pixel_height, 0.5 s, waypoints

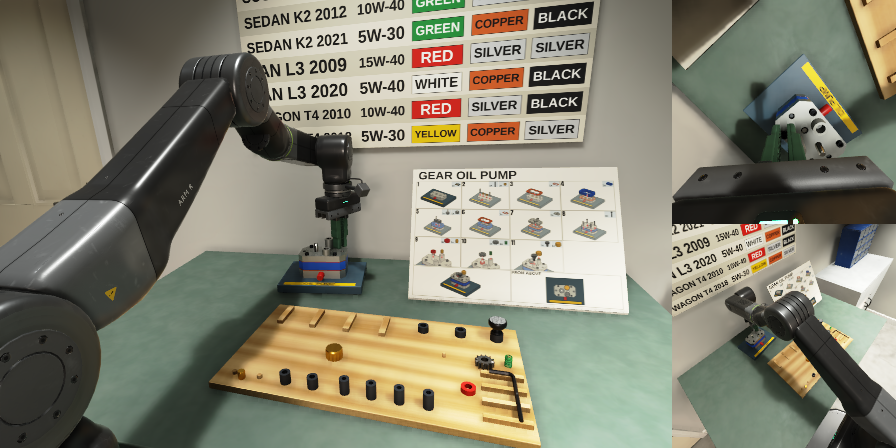R -7 315 910, -1 100 0, -71 -1 -70, 9. Base. Camera 410, -1 28 96, 100 5 0

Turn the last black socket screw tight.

R339241095500485499515 B500500500
